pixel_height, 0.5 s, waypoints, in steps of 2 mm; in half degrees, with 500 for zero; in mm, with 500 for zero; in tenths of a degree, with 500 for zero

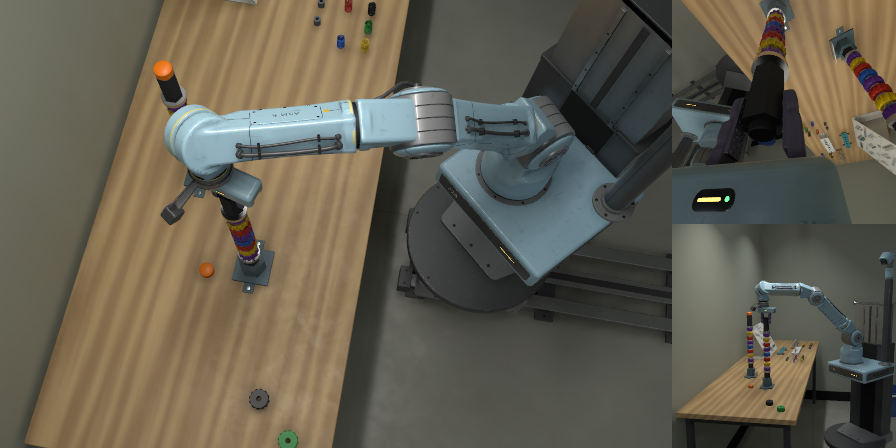R -184 1086 452, -1 100 0, -90 -1 43, 35. Base. Camera 2211, 1 94 34, 100 -1 0

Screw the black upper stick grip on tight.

R228185562497624499488 B500500500
